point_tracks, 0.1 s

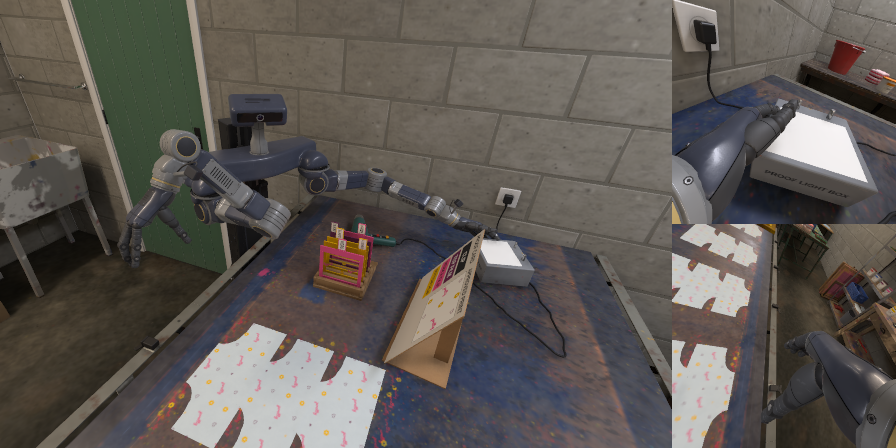R -391 58 741, 9 89 45, -68 38 -62, 96, tips 15 -12 123, 21 106 124, 4 106 125, -13 107 122, -28 104 102. L 577 84 1306, 33 90 -28, -91 23 -33, 23, tips 69 -88 86, 30 -118 116, 1 -134 118, -18 -114 119, -44 -101 102. Base. Camera 790, 5 -86 -51
0: (141.5, 199.6, 0.686)
1: (185.3, 238.3, 0.777)
2: (132.8, 260.7, 0.705)
3: (0.015, -0.012, 0.123)
4: (0.021, 0.106, 0.124)
5: (0.004, 0.106, 0.125)
6: (-0.013, 0.107, 0.122)
7: (-0.028, 0.104, 0.102)
10: (467.7, 217.1, 1.340)
11: (477.0, 245.7, 1.299)
12: (485.4, 242.9, 1.313)
13: (0.069, -0.088, 0.086)
14: (0.030, -0.118, 0.116)
15: (0.001, -0.134, 0.118)
16: (-0.018, -0.114, 0.119)
17: (-0.044, -0.101, 0.102)
base: (0.000, 0.000, 0.000)

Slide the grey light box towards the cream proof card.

0: (140.8, 200.6, 0.685)
1: (184.8, 239.1, 0.775)
2: (132.2, 261.8, 0.703)
10: (466.1, 221.0, 1.315)
11: (475.4, 250.0, 1.272)
12: (481.5, 248.4, 1.280)
15: (0.013, -0.092, 0.131)
16: (-0.016, -0.109, 0.121)
base: (0.000, 0.000, -0.001)
